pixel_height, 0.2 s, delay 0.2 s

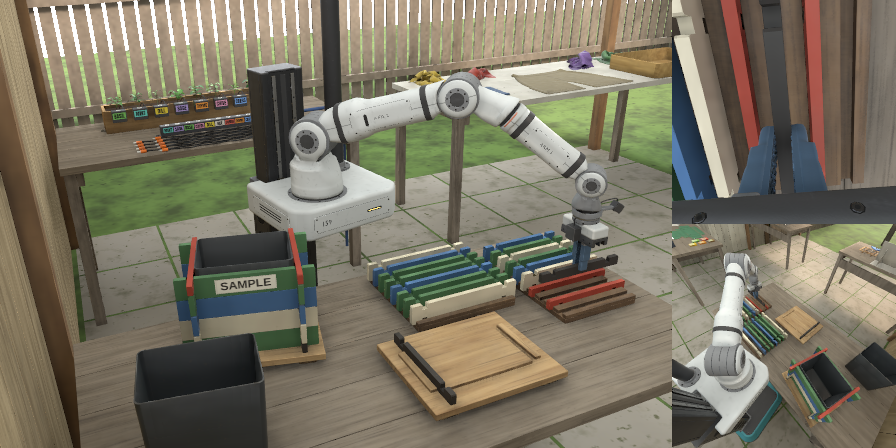R 589 782 1435, 0 100 0, 38 0 -93, 11. Base. Camera 880, -1 41 91, 100 3 0

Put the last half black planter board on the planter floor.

R573255135500523500489 B500500500
